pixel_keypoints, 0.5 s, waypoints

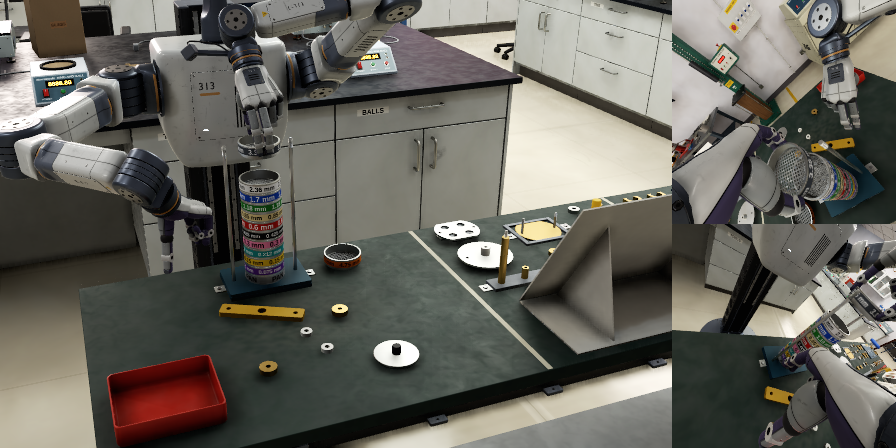R -274 51 1389, 4 89 46, 40 -44 81, 96, tips 15 -8 124, 23 102 126, 7 102 125, -10 40 66, -21 39 60. L -150 -160 1463, 10 88 46, -34 -40 85, 73, tips 15 -4 125, 24 -92 126, 6 -92 125, -11 -43 56, -22 -42 51. Base. Camera 800, -1 -90 -43

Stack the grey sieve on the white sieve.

R337507507334618505354571507t500500500i500499499m500500500r500500500l500500500 L412285501416366497427385505t500478499i499509501m500513499r500500500l501500500 B500500500
